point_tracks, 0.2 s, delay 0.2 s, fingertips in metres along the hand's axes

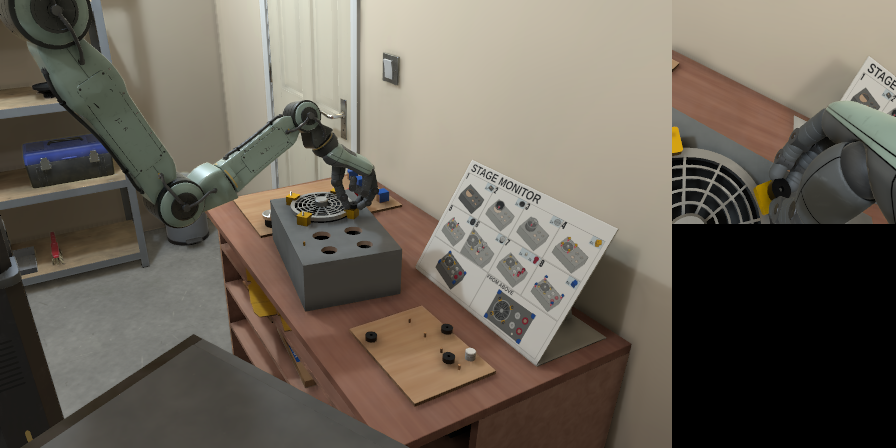R 43 -56 1425, 1 89 45, 98 -9 15, 14, tips 15 40 148, 31 72 149, 7 73 149, -13 51 68. Base. Camera 747, -2 -90 -45
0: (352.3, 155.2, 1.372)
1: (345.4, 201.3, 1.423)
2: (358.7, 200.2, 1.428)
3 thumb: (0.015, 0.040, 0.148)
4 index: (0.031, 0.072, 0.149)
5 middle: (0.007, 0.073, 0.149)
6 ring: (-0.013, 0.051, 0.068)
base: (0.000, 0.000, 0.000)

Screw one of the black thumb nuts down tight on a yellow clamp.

0: (352.6, 155.2, 1.372)
1: (348.8, 200.4, 1.427)
2: (356.6, 201.2, 1.423)
3 thumb: (0.025, 0.067, 0.137)
4 index: (0.029, 0.064, 0.146)
5 middle: (0.007, 0.059, 0.143)
